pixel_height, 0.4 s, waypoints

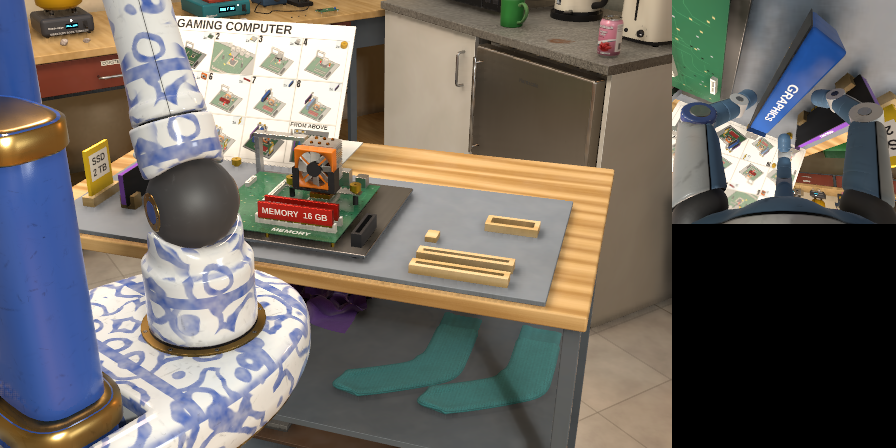R -296 541 1434, 11 95 29, -94 0 34, 69, tips 0 -43 147, 37 21 146, -37 22 146. Base. Camera 638, -1 43 90, 100 2 0

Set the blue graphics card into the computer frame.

R177173069501499500500t500499500i500500500m500500500 B500500500
